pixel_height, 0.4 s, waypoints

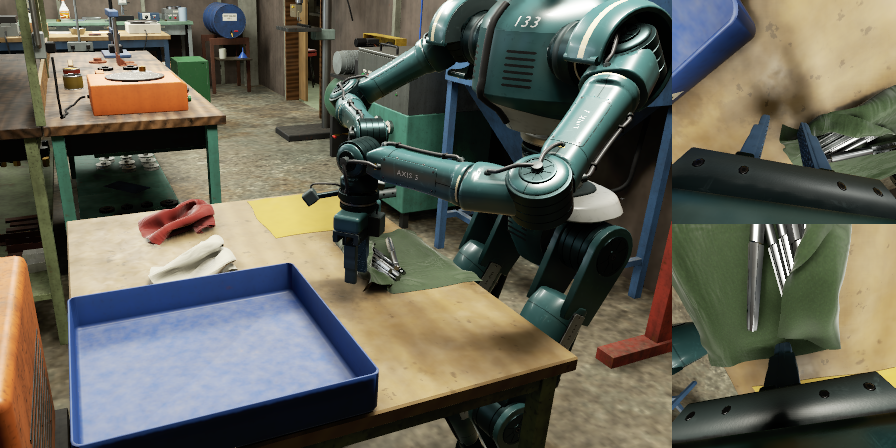R 74 494 1212, 0 100 0, -92 0 -40, 0. L 44 478 976, 0 100 0, 40 0 92, 40. Base. Camera 518, 1 37 93, 100 -2 0

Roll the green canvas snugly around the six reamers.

L357266045500468500500 B500500500
